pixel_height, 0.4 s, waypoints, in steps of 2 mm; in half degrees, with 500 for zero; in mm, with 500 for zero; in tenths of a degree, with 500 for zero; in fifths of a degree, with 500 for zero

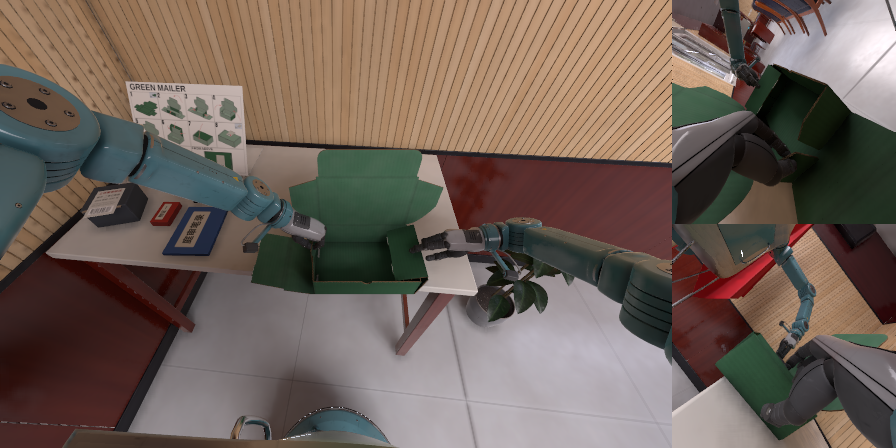R 222 516 353, -66 74 14, -76 -65 -11, 36, tips 15 12 124, 15 84 125, 6 44 74. L -61 520 381, 1 97 23, -100 0 3, 0, tips 16 -41 122, 18 -53 124, 7 -45 62. Base. Head 3 49. Camera 1358, 0 75 66, 100 0 0

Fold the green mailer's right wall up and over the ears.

R421254419500500497495t500506500i500502500m500500501 L311245418500500501500t504483493i502518491m500500500 B500500500 E500500
